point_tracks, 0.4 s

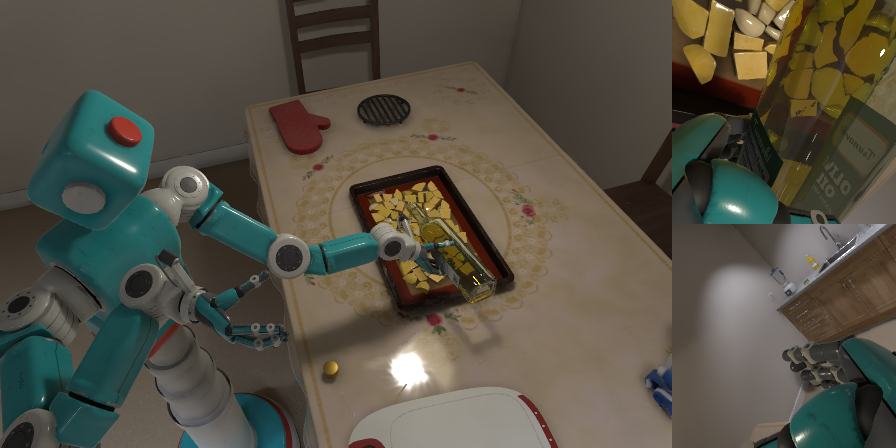R -76 92 555, 94 -34 7, 31 74 -59, 63, tips 10 -8 81, 14 69 82, 3 70 83, -8 70 80, -19 69 68. L 246 62 1024, 99 -15 5, -7 -70 -71, 58, tips 10 -1 83, 13 -70 81, 2 -67 83, -9 -68 81, -18 -68 68. Camera 1681, -7 -69 -72
0: (170.9, 338.4, 0.547)
1: (261.9, 272.9, 0.580)
2: (278.4, 333.2, 0.530)
3: (0.010, -0.008, 0.081)
4: (0.014, 0.069, 0.082)
5: (0.003, 0.070, 0.083)
6: (-0.008, 0.070, 0.080)
7: (-0.019, 0.069, 0.068)
10: (394.7, 260.6, 1.018)
11: (451.4, 239.8, 0.996)
12: (447.7, 263.7, 1.051)
13: (0.010, -0.001, 0.083)
14: (0.013, -0.070, 0.081)
15: (0.002, -0.067, 0.083)
16: (-0.009, -0.068, 0.081)
17: (-0.018, -0.068, 0.068)

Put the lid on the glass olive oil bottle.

0: (171.1, 338.5, 0.547)
1: (261.9, 272.9, 0.580)
2: (278.5, 333.2, 0.530)
10: (395.9, 263.7, 1.013)
11: (452.6, 245.6, 0.996)
12: (449.3, 264.5, 1.042)
13: (0.013, -0.047, 0.072)
14: (0.013, -0.040, 0.083)
15: (0.002, -0.051, 0.082)
16: (-0.008, -0.061, 0.082)
